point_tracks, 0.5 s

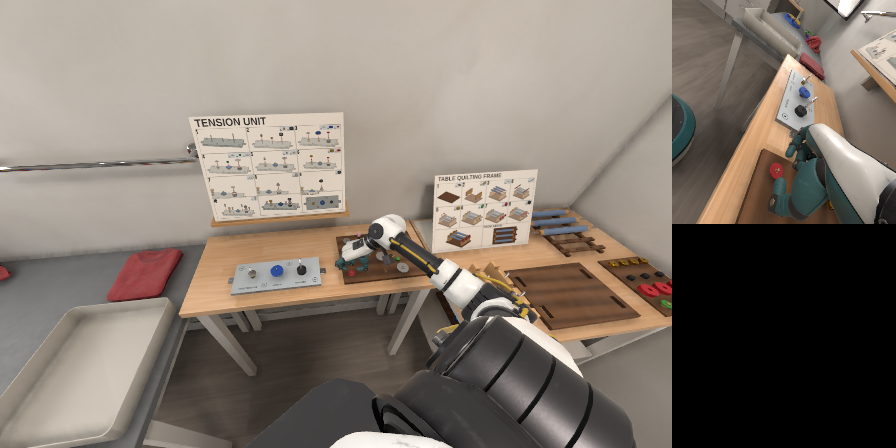R 56 162 782, -1 74 67, -100 -2 0, 19, tips 17 23 106, 17 70 107, 6 43 75, -10 40 66, -22 39 59. Base. Head -37 41. Camera 1483, 1 -74 -67
0: (353.2, 246.4, 0.702)
1: (356.5, 269.5, 0.782)
2: (345.4, 269.3, 0.783)
3: (0.017, 0.023, 0.106)
4: (0.017, 0.070, 0.107)
5: (0.006, 0.043, 0.075)
6: (-0.010, 0.040, 0.066)
7: (-0.022, 0.039, 0.059)
base: (0.000, 0.000, 0.000)
head: (-0.642, 0.719)

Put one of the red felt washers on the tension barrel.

0: (352.3, 249.9, 0.714)
1: (355.6, 272.3, 0.795)
2: (344.7, 272.1, 0.795)
7: (-0.021, 0.039, 0.059)
base: (0.000, 0.000, 0.001)
